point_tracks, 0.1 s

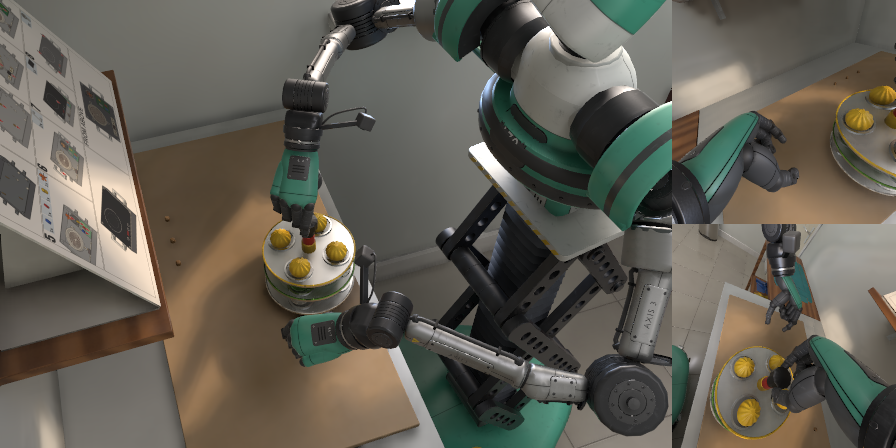R -50 -3 1256, 0 63 77, -15 76 -63, 15, tips 14 25 124, 15 68 125, 6 43 68, -10 40 61, -21 40 55. L -42 184 1202, -7 26 96, 99 -11 10, 28, tips 15 -17 124, 15 -76 125, 6 -44 74, -10 -40 66, -21 -39 59. Base. Camera 1152, 0 -64 -77
0: (304.1, 173.6, 1.163)
1: (308.1, 213.3, 1.267)
2: (304.5, 228.9, 1.245)
3: (0.014, 0.025, 0.124)
4: (0.015, 0.068, 0.125)
5: (0.006, 0.043, 0.068)
6: (-0.010, 0.040, 0.061)
7: (-0.021, 0.040, 0.055)
10: (312.5, 324.6, 1.087)
11: (323.8, 331.9, 1.204)
12: (295.5, 335.6, 1.200)
13: (0.015, -0.017, 0.124)
14: (0.015, -0.076, 0.125)
15: (0.006, -0.044, 0.074)
16: (-0.010, -0.040, 0.066)
17: (-0.021, -0.039, 0.059)
base: (0.000, 0.000, 0.000)

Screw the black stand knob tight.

0: (305.2, 173.4, 1.164)
1: (310.5, 217.7, 1.261)
2: (303.3, 224.9, 1.251)
3: (0.016, 0.038, 0.121)
4: (0.016, 0.056, 0.122)
5: (0.006, 0.043, 0.066)
6: (-0.010, 0.040, 0.059)
7: (-0.021, 0.040, 0.053)
10: (312.4, 324.5, 1.087)
11: (323.6, 331.8, 1.204)
12: (295.5, 335.5, 1.200)
